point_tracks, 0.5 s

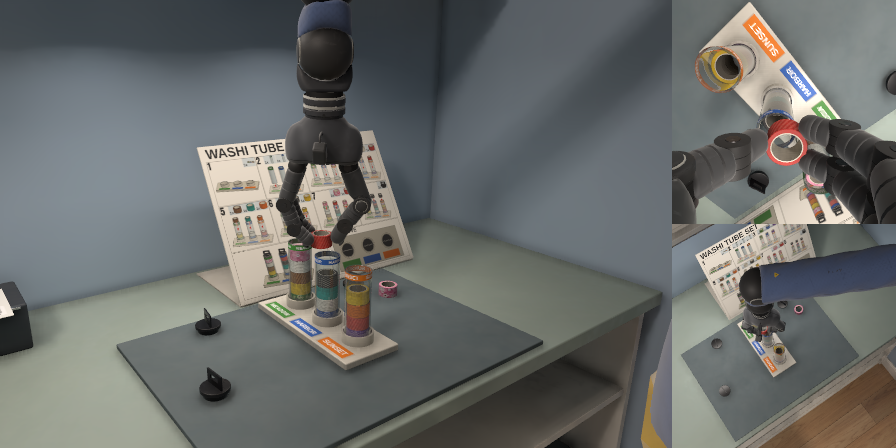R -20 10 876, -2 93 38, -99 -6 10, 23, tips 0 -24 176, 15 21 178, -15 23 178. Base. Camera 442, 1 -96 -29
0: (322.7, 153.0, 0.831)
1: (335.7, 230.4, 0.874)
2: (307.6, 228.5, 0.878)
3: (0.000, -0.024, 0.176)
4: (0.015, 0.021, 0.178)
5: (-0.015, 0.023, 0.178)
base: (0.000, 0.000, 0.000)

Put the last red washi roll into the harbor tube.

0: (329.9, 159.3, 0.839)
1: (337.1, 235.0, 0.884)
2: (318.6, 234.6, 0.883)
3: (0.000, -0.015, 0.173)
4: (0.015, 0.014, 0.176)
5: (-0.015, 0.016, 0.176)
base: (0.000, 0.000, -0.001)
